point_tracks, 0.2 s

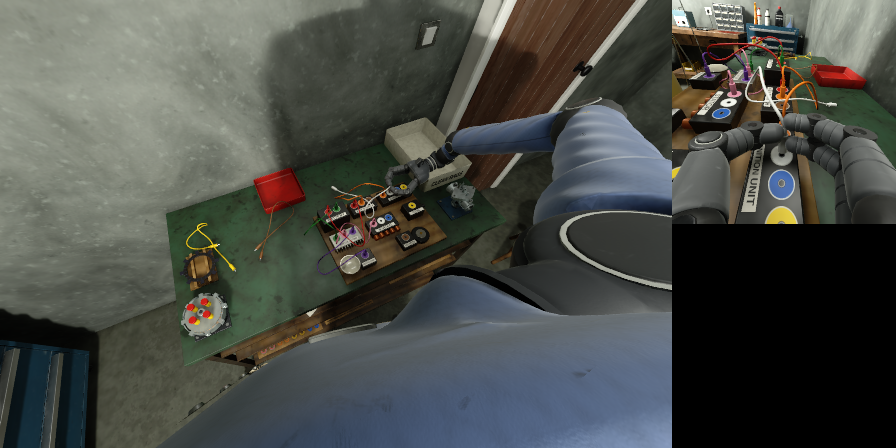R 221 -150 1078, -86 50 10, -40 -79 46, 0, tips 0 -11 159, 15 8 159, -15 13 161. Base. Head -24 58. Camera 1744, 0 -53 -85
0: (413.4, 172.3, 1.066)
1: (388.9, 188.9, 1.073)
2: (386.6, 185.4, 1.083)
3: (0.000, -0.011, 0.159)
4: (0.015, 0.008, 0.159)
5: (-0.015, 0.013, 0.161)
base: (0.000, 0.000, 0.000)
head: (-0.411, 1.012)

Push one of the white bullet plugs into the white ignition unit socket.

0: (414.3, 172.5, 1.068)
1: (389.9, 189.0, 1.076)
2: (387.6, 185.5, 1.085)
3: (0.000, 0.000, 0.152)
4: (0.015, 0.002, 0.156)
5: (-0.015, 0.001, 0.155)
